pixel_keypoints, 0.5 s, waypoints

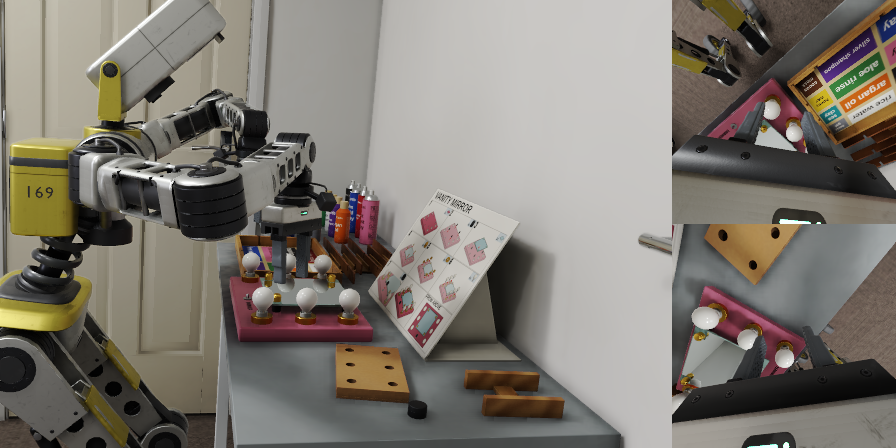R -77 84 1121, -3 99 15, -55 10 -83, 52. L -197 -13 1460, -8 98 18, 65 -8 75, 52. Base. Camera 430, 8 -98 -18

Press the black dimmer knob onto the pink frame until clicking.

R498514432512619431488633427 L413407510420484511398488510 B500500500
